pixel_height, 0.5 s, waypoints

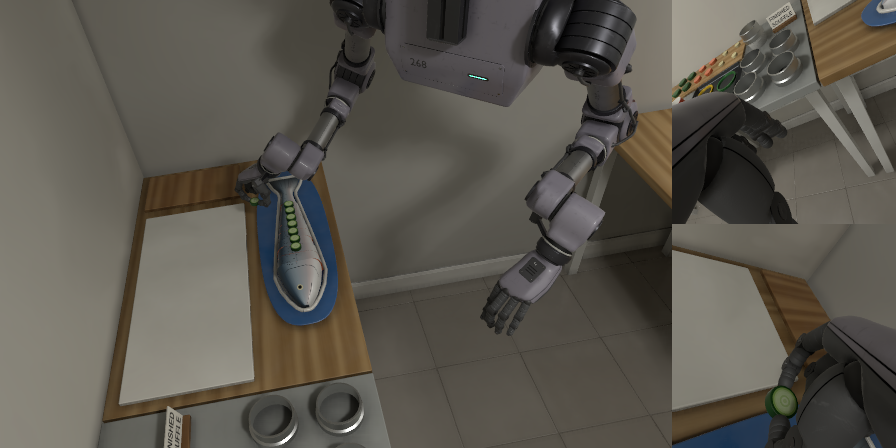R -291 927 1102, -4 100 -3, -81 -2 59, 13, tips 15 26 108, 22 63 109, 5 44 68, -12 41 61, -27 38 56. L 284 877 675, 0 100 0, 88 0 47, 96, tips 15 12 123, 26 -105 124, 5 -106 125, -16 -106 122, -40 -102 103. Base. Camera 1027, -5 68 73, 100 8 0

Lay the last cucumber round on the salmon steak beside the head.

R277228100496420502498t500501499i500498499m500500500r500500500l500500500 L510305149500500500500 B500500500
